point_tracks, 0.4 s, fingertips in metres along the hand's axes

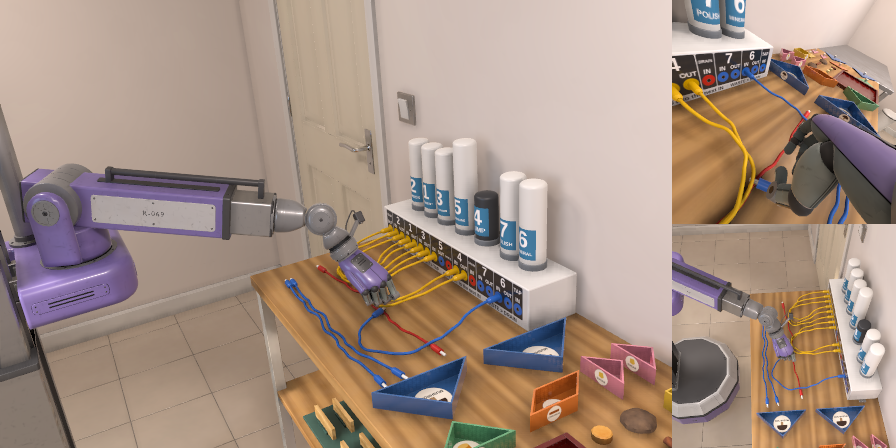R 102 168 1446, 24 77 60, 67 31 -67, 6, tips 18 30 104, 18 66 105, 7 36 87, -9 32 78, -18 32 70. Base. Camera 767, -11 -92 -38
0: (369.5, 259.3, 1.374)
1: (376.7, 296.7, 1.454)
2: (385.1, 301.3, 1.437)
3 thumb: (0.018, 0.030, 0.104)
4 index: (0.018, 0.066, 0.105)
5 middle: (0.007, 0.036, 0.087)
6 ring: (-0.009, 0.032, 0.078)
7 little: (-0.018, 0.032, 0.070)
base: (0.000, 0.000, 0.000)

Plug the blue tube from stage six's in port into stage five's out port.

0: (355.4, 268.3, 1.378)
1: (361.8, 305.0, 1.459)
2: (370.8, 309.3, 1.443)
6 ring: (-0.009, 0.031, 0.077)
7 little: (-0.018, 0.033, 0.071)
